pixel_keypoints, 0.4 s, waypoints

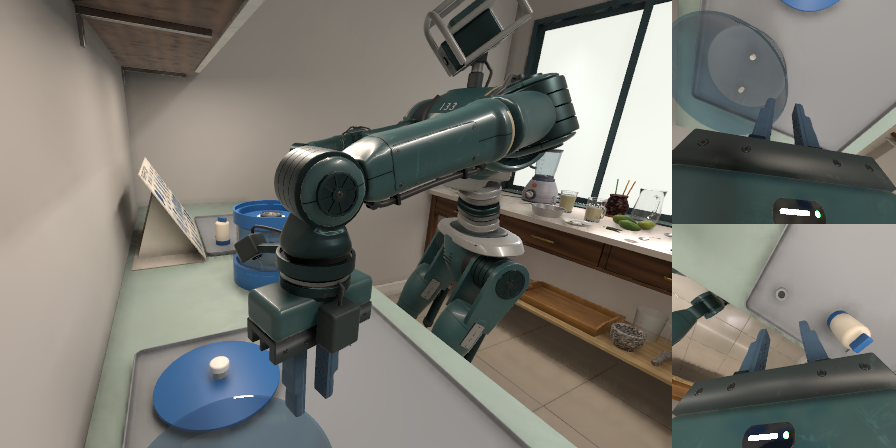R -134 -48 1182, -6 96 28, -97 -12 21, 42. L -26 168 328, -6 96 28, 74 -15 65, 25. Base. Camera 407, 6 -96 -28

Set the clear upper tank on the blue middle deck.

R463430500 L484598505495741504460773504 B500500500
